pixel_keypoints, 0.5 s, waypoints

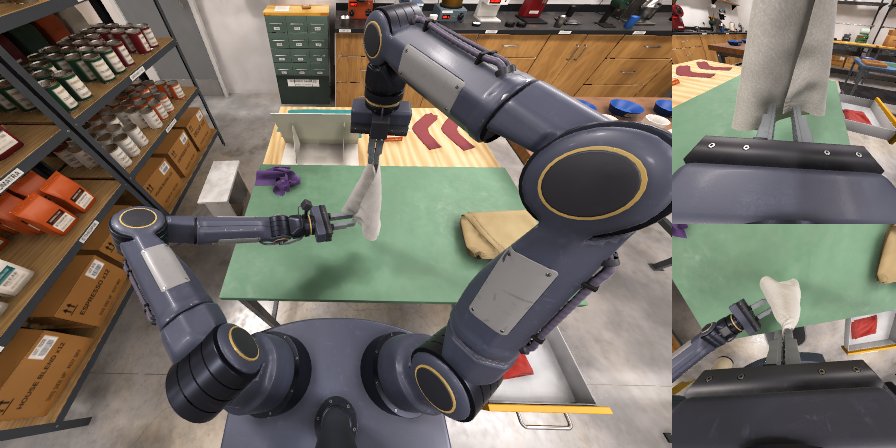R 87 -154 518, 1 57 82, 99 10 -8, 2. L 45 -14 725, 96 -13 26, 26 79 -55, 22. Base. Head 0 55. Camera 1589, 0 -57 -82

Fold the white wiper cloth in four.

R545322500533399499540400500 L481497501 B500500500
